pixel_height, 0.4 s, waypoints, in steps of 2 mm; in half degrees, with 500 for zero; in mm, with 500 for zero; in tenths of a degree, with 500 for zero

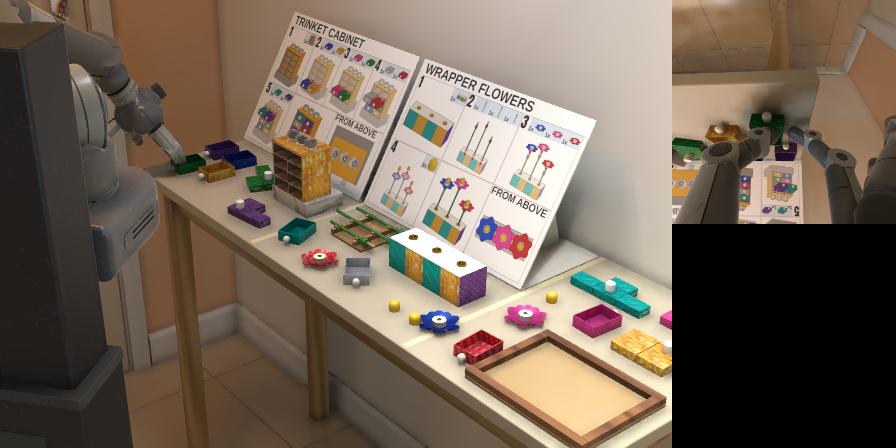R -352 852 2034, 44 85 28, -52 -2 85, 9, tips 0 -17 175, 30 125 157, 0 15 178, -30 125 157. Base. Camera 1680, -1 45 89, 100 2 0

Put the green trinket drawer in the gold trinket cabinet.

R174154413500500500491t500506500i500500500m500492500r500500500 B500500500
